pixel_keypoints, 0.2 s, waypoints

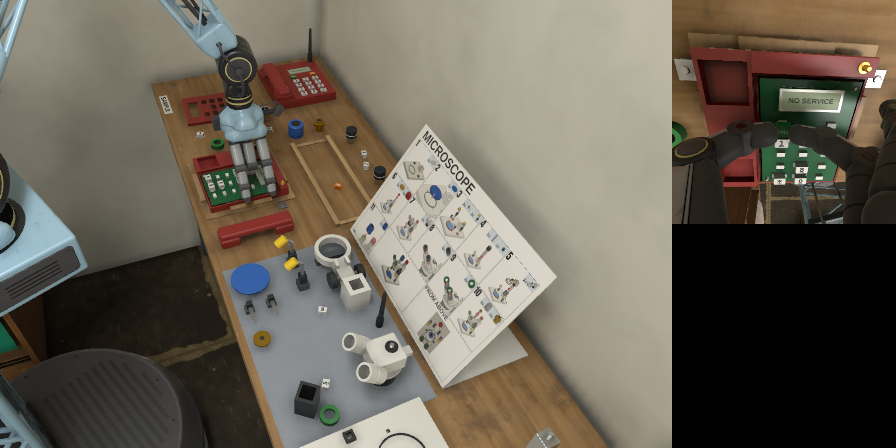R -219 -140 1345, -3 72 69, 39 64 -66, 10, tips 0 -18 158, 30 109 169, 0 15 160, -30 109 168. Base. Camera 933, 5 -69 -72

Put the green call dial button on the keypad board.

R405355506409414503411421508t500502499i500500500m500497499r500500500 B500500500
